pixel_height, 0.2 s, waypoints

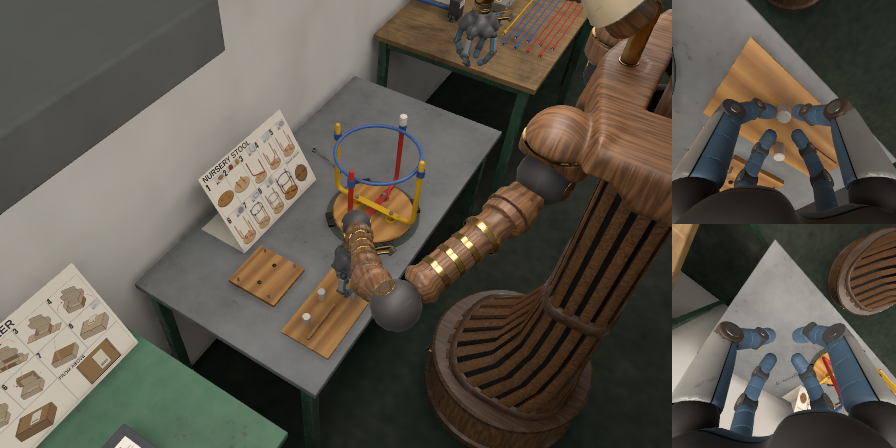R 482 1190 1807, 0 100 0, -57 0 -82, 40, tips 0 -30 179, 30 0 179, 0 30 179, -30 0 179. L 65 1509 1070, 1 100 0, 81 0 -59, 40, tips 0 29 179, 30 0 179, 0 -30 179, -30 0 179. Base. Camera 1579, 1 75 66, 100 -1 0

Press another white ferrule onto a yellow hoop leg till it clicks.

R471057389500500500501t500500500i500500500m500500500r500500500 L352288049500500500501t500501499i500500500m500499499r499500500 B500500500
